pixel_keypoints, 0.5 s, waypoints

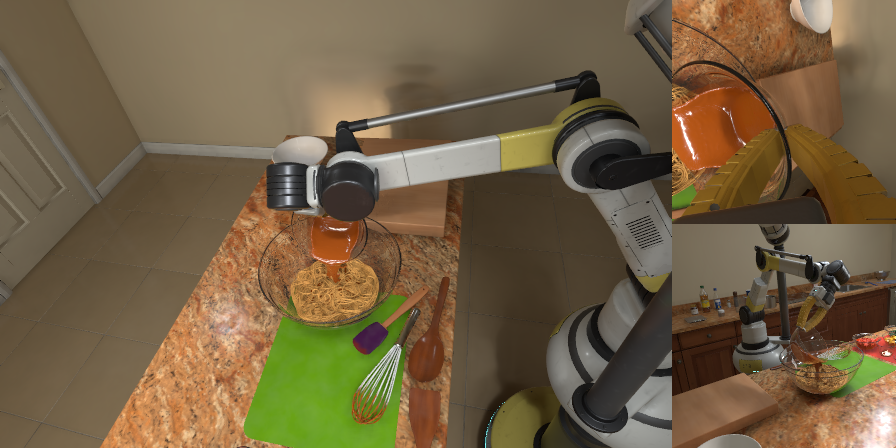R -10 -62 925, 26 -1 97, 9 -100 -3, 2. Camera 858, -12 -71 -69

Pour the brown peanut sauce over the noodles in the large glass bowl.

R471501467489474463488463457
